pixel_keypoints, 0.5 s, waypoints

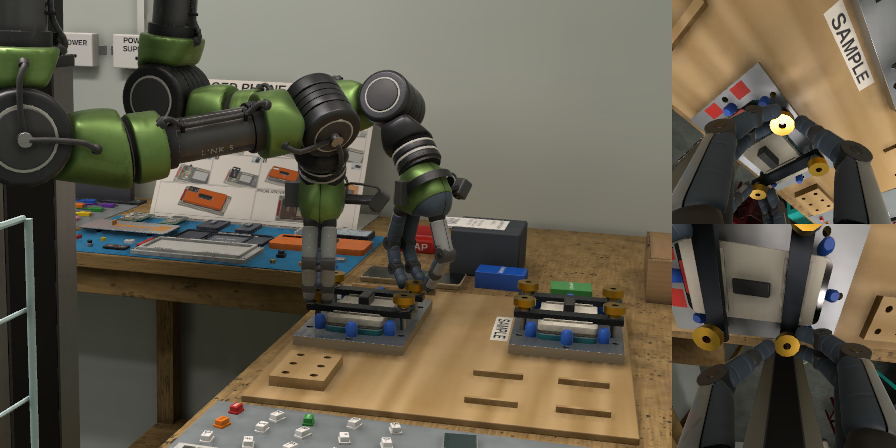R -21 78 1367, -3 98 20, -4 19 -98, 22, tips 0 -19 144, 12 21 147, -12 21 147. L 110 71 1419, -2 98 19, 57 17 -80, 19, tips 0 20 144, 12 -12 145, -12 -21 147. Base. Camera 411, 3 -98 -20

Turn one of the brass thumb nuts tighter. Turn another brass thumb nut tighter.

R488434492486567496485583488t500493501i500503499m500504499 L577426498586567494561555502t500506501i500487502m500496499 B500500500
